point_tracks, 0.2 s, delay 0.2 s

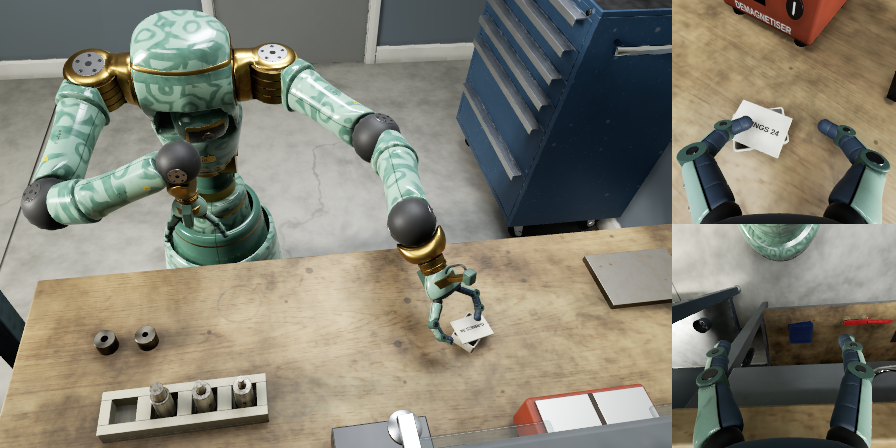R -247 21 928, -4 67 74, 99 -8 13, 83, tips 0 -50 96, 0 49 97. L 183 150 743, 45 89 10, -77 44 -45, 49, tips 0 31 90, 0 -29 90. Camera 1585, 4 -67 -74
0: (184.0, 186.2, 0.839)
1: (165.6, 237.3, 0.922)
2: (225.1, 232.4, 0.935)
3: (0.000, -0.050, 0.096)
4: (0.000, 0.049, 0.097)
10: (427.1, 254.3, 0.731)
11: (447.7, 342.0, 0.727)
12: (479.8, 316.0, 0.758)
13: (0.000, 0.031, 0.090)
14: (0.000, -0.029, 0.090)

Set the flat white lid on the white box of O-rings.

0: (183.9, 186.4, 0.839)
1: (165.5, 237.4, 0.922)
2: (225.1, 232.6, 0.935)
10: (449.2, 244.9, 0.751)
11: (451.1, 333.6, 0.743)
12: (494.0, 315.5, 0.766)
13: (0.000, 0.033, 0.089)
14: (0.000, -0.033, 0.089)
